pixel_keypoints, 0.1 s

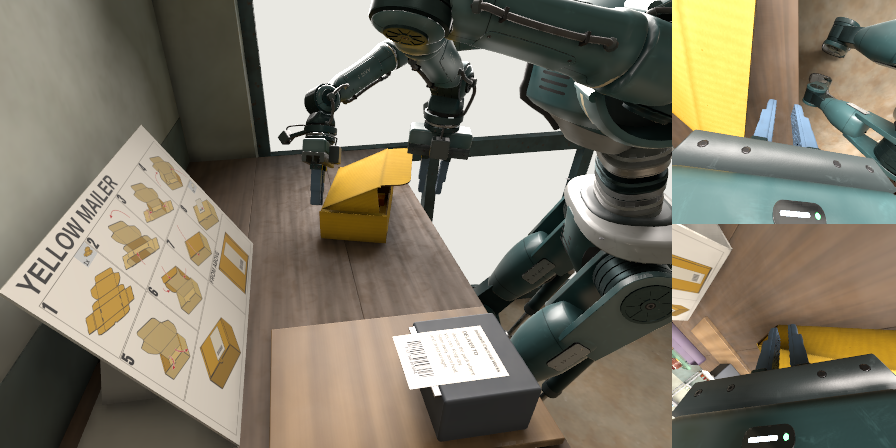R -41 -52 865, -6 100 4, 17 -3 98, 13. L 189 -76 814, -4 84 55, 98 13 -12, 22. Base. Camera 1296, -3 -85 -53

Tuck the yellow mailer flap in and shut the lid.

L599342489 B500500500
